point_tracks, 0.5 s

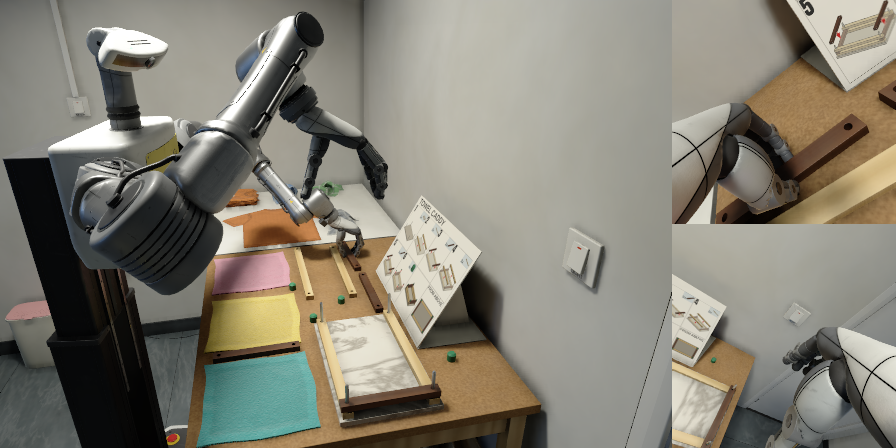R 9 -59 793, 2 92 39, 100 -4 3, 104, tips 9 -10 133, 25 112 135, 7 113 135, -11 113 131. L 49 107 1675, 2 92 39, -98 10 -17, 19, tips 16 -34 134, 24 -70 135, 6 -69 135, -11 -68 131. Base. Camera 771, -2 -92 -39
0: (339.1, 117.6, 0.746)
1: (304.1, 189.8, 0.791)
2: (376.4, 187.3, 0.795)
3: (0.009, -0.010, 0.133)
4: (0.025, 0.112, 0.135)
5: (0.007, 0.113, 0.135)
6: (-0.011, 0.113, 0.131)
10: (348.1, 221.9, 1.628)
11: (343.2, 253.1, 1.672)
12: (353.8, 252.0, 1.678)
13: (0.016, -0.034, 0.134)
14: (0.024, -0.070, 0.135)
15: (0.006, -0.069, 0.135)
16: (-0.011, -0.068, 0.131)
base: (0.000, 0.000, 0.000)

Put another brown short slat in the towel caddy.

0: (339.1, 117.7, 0.746)
1: (304.1, 189.8, 0.791)
2: (376.4, 187.3, 0.795)
10: (348.1, 217.6, 1.622)
11: (345.2, 248.8, 1.667)
12: (351.8, 248.1, 1.671)
13: (0.018, -0.051, 0.129)
14: (0.024, -0.061, 0.132)
15: (0.006, -0.065, 0.133)
16: (-0.011, -0.065, 0.130)
